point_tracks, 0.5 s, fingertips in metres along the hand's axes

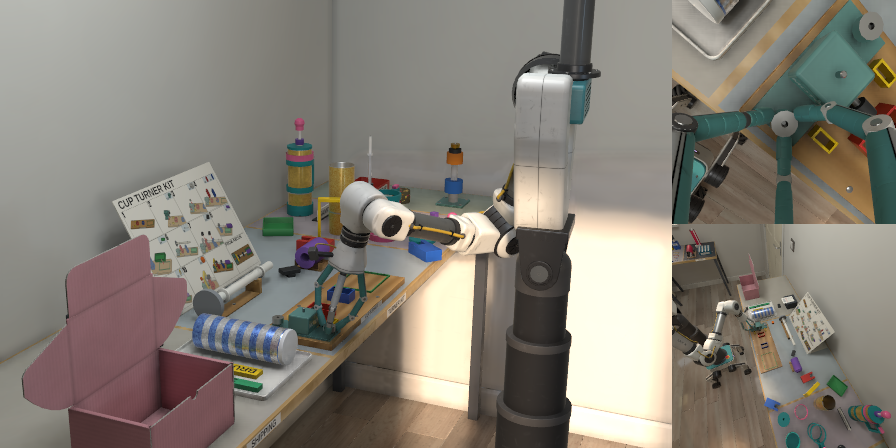R -13 218 2102, -24 89 38, 19 -34 92, 20, tips 0 -17 199, 15 8 200, -14 8 198. Base. Camera 869, 0 -96 -30
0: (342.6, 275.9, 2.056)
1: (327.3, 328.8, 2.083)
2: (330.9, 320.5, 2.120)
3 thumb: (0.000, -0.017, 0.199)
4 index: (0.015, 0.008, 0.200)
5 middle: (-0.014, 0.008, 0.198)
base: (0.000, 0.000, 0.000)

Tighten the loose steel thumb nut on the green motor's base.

0: (342.3, 274.0, 2.055)
1: (331.9, 328.6, 2.081)
2: (325.6, 317.2, 2.120)
3 thumb: (0.000, -0.020, 0.199)
4 index: (0.018, 0.010, 0.200)
5 middle: (-0.016, 0.010, 0.198)
